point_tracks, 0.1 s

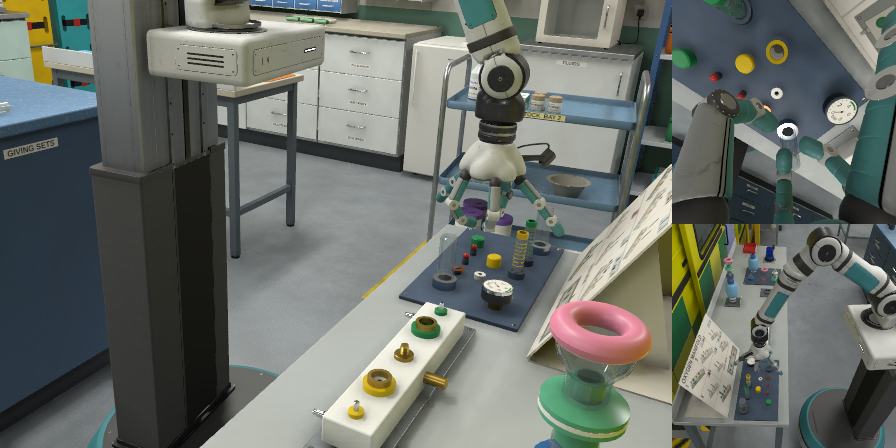R 253 3 1111, -4 93 36, -66 25 -71, 32, tips 0 -24 132, 113 -36 129, 14 20 132, -14 20 133, -112 -36 129. Base. Camera 515, 4 -93 -38
0: (492.8, 156.3, 1.068)
1: (491.3, 220.9, 1.130)
2: (476.1, 228.6, 1.093)
3: (0.000, -0.024, 0.132)
4: (0.113, -0.036, 0.129)
5: (0.014, 0.020, 0.132)
6: (-0.014, 0.020, 0.133)
7: (-0.112, -0.036, 0.129)
base: (0.000, 0.000, 0.000)

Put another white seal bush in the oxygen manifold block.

0: (497.8, 154.5, 1.078)
1: (495.4, 219.7, 1.137)
2: (476.8, 225.1, 1.104)
6: (-0.014, 0.019, 0.133)
